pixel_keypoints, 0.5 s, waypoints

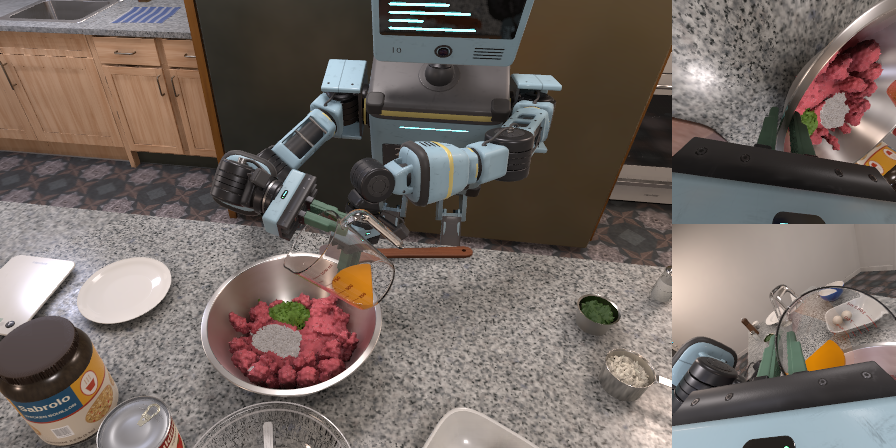R 11 0 798, 91 35 -22, -41 79 -46, 10. L 17 105 974, -24 90 35, -60 14 -79, 17. Camera 798, -2 -77 -64

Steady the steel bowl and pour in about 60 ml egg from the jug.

R440465500506489493501504499 L523496498503577502512572497
